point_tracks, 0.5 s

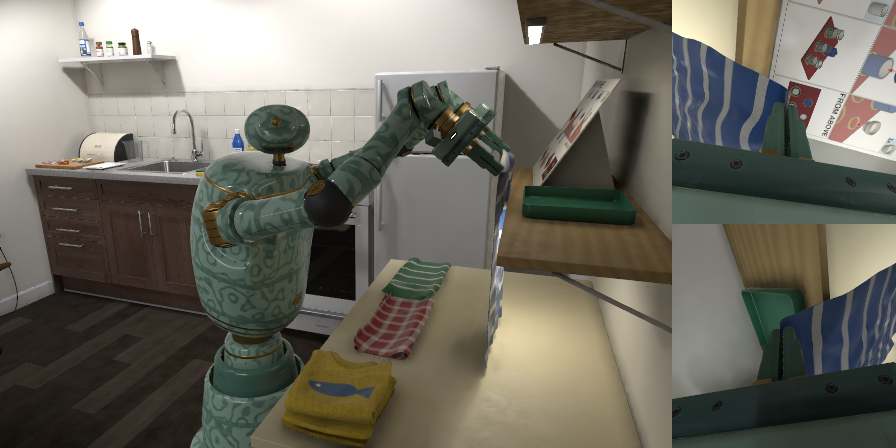R 323 -113 986, 75 66 -10, -57 70 43, 2. L 427 -189 1238, 75 65 -10, 55 -71 -43, 2. Base. Camera 1392, -2 -96 -27
0: (449.0, 129.4, 0.998)
1: (498.4, 163.2, 0.982)
2: (490.8, 171.3, 0.991)
10: (466.3, 119.0, 1.250)
11: (506.2, 145.2, 1.233)
12: (500.0, 152.1, 1.242)
base: (0.000, 0.000, 0.000)

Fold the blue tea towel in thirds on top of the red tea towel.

0: (423.8, 143.0, 1.021)
1: (467.1, 181.4, 1.011)
2: (459.8, 187.8, 1.019)
10: (446.3, 129.6, 1.273)
11: (481.4, 160.1, 1.263)
12: (475.1, 165.6, 1.272)
